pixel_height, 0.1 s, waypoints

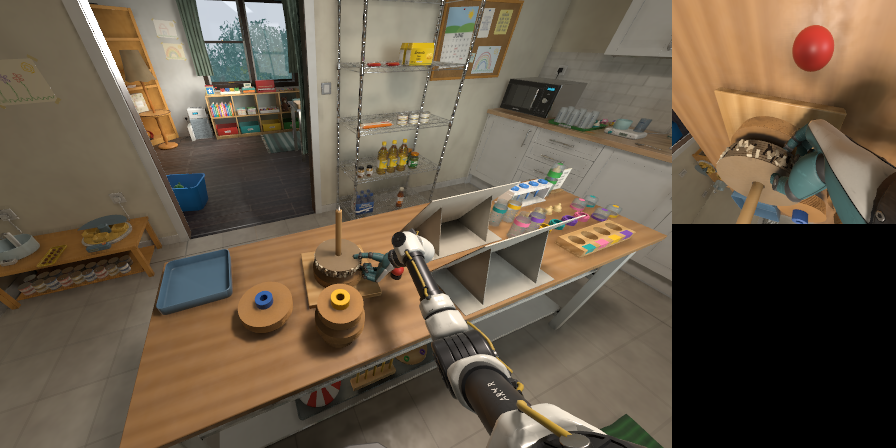R 75 611 598, -93 12 35, 12 99 -4, 15, tips 15 26 124, 16 67 125, 6 44 72, -10 40 64, -22 39 58. Base. Head -20 36. Camera 706, 0 60 80, 100 0 0

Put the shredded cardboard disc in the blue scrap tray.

R356261095500499501485t501518495i502483495m500500496r500500497l501501497 B500500501 E501500
